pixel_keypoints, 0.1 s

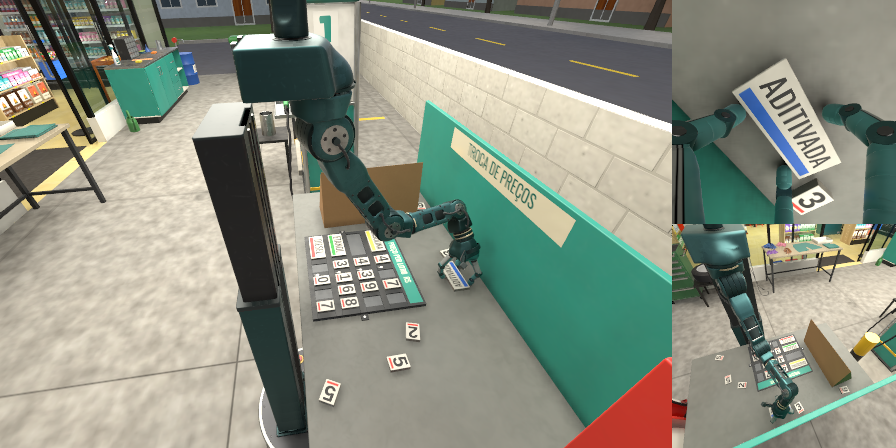R 427 173 1099, 2 80 60, -63 -46 63, 87, tips 0 -52 152, 45 26 153, -45 26 153. Base. Camera 819, -2 -80 -60

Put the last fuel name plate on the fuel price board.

R627533500632583503607560497t500506500i496498500m504498500 B500500500
